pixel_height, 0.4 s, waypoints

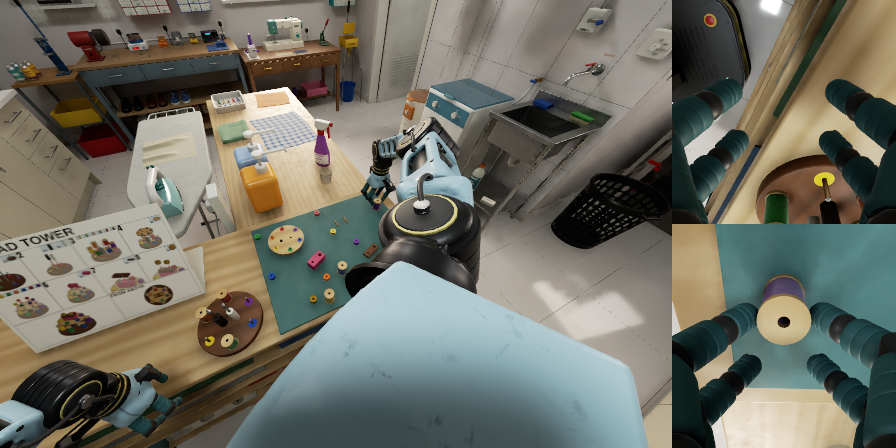R 159 634 656, 0 100 1, -89 0 -46, 28, tips 19 -22 131, 19 22 131, -19 23 131, -19 -23 131. L -375 607 16, 0 100 0, -78 1 62, 48, tips 19 32 131, 19 -32 131, -19 -32 131, -19 32 131. Base. Head -60 50. Camera 684, 0 77 63, 100 0 0

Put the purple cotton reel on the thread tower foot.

R374197050500500500482t500508498i500487496m500489497r500511497 L159397077500500500499t500500500i500500500m500500500r500501500 E500500
